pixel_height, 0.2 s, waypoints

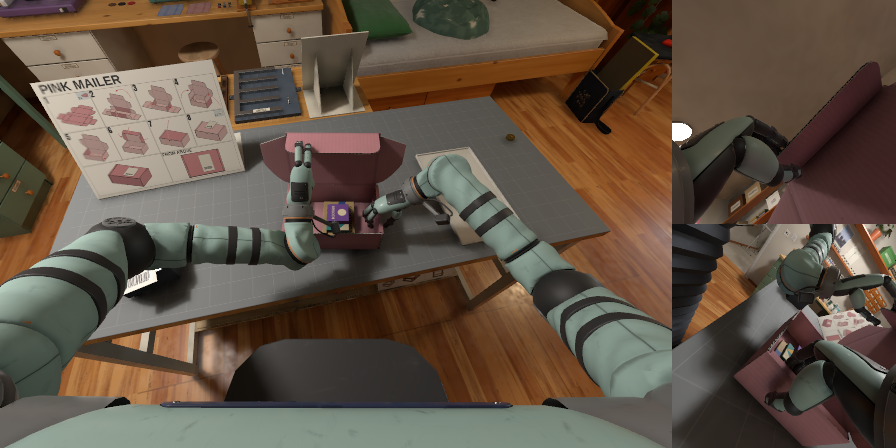R 108 570 369, -11 99 0, -99 -11 0, 24, tips 13 22 104, 17 58 105, 3 57 105. L -65 413 445, 0 11 99, 0 99 -11, 20, tips 13 -25 105, 18 -58 106, 3 -58 105. Base. Head 0 55. Camera 625, 0 84 54, 100 0 0

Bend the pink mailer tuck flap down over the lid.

R378223056500500500507t500495500i500502500m501504500 L305154212500500500518t500507499i499491496m502487499 B500500500
